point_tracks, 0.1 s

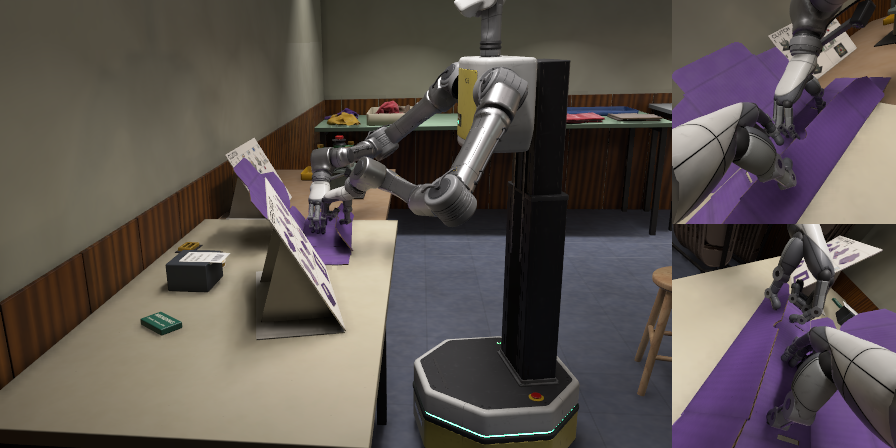R -41 7 2113, 2 96 27, -17 27 -95, 76, tips 11 4 133, 24 96 135, 6 95 135, -11 98 131. L 5 -7 2004, -2 87 49, 88 25 -41, 10, tips 17 -36 124, 17 -77 124, 6 -47 80, -11 -44 72. Base. Camera 1385, -3 -96 -28
0: (321.6, 189.8, 2.081)
1: (325.3, 221.2, 2.158)
2: (319.8, 229.0, 2.068)
3: (0.011, 0.004, 0.133)
4: (0.024, 0.096, 0.135)
5: (0.006, 0.095, 0.135)
6: (-0.011, 0.098, 0.131)
10: (337.2, 186.8, 1.945)
11: (340.6, 222.1, 1.998)
12: (332.3, 219.7, 2.010)
13: (0.017, -0.036, 0.124)
14: (0.017, -0.077, 0.124)
15: (0.006, -0.047, 0.080)
16: (-0.011, -0.044, 0.072)
base: (0.000, 0.000, 0.000)

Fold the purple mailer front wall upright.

0: (322.2, 193.1, 2.084)
1: (326.0, 224.2, 2.162)
2: (320.8, 232.2, 2.073)
3: (0.011, 0.006, 0.133)
4: (0.025, 0.096, 0.136)
5: (0.006, 0.096, 0.136)
10: (345.7, 184.6, 1.945)
11: (349.4, 220.5, 1.994)
12: (340.5, 218.1, 2.008)
13: (0.017, -0.033, 0.124)
14: (0.017, -0.077, 0.123)
15: (0.006, -0.047, 0.081)
16: (-0.011, -0.044, 0.071)
